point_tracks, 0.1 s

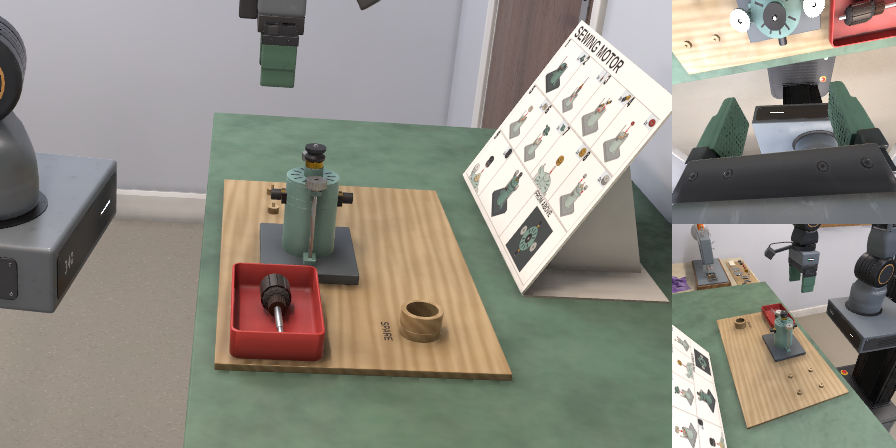R -70 -188 1329, -9 92 39, 7 40 -91, 80. Base. Camera 1409, 8 -92 -39
0: (282.5, -37.0, 1.282)
1: (274.8, 53.8, 1.375)
2: (276.8, 76.5, 1.283)
base: (0.000, 0.000, 0.000)

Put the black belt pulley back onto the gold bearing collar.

done
